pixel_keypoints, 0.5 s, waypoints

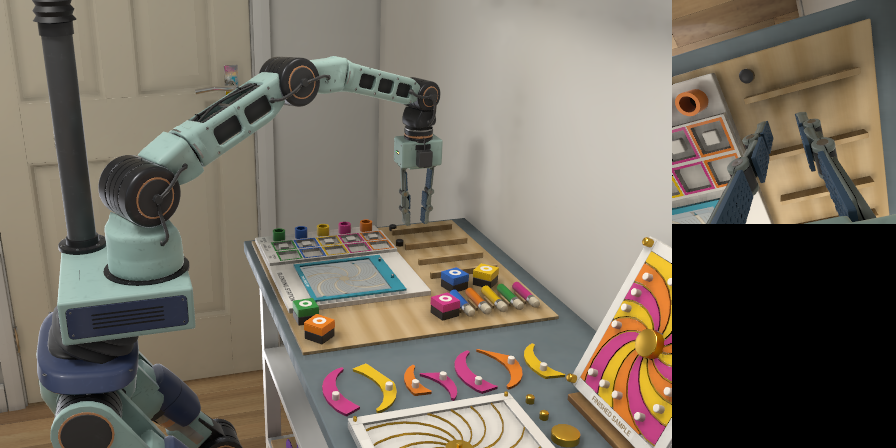R 183 -22 1890, 0 93 37, 96 -10 24, 32. Base. Camera 747, 0 -93 -37

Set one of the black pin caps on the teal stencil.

R569393509557469509577466509
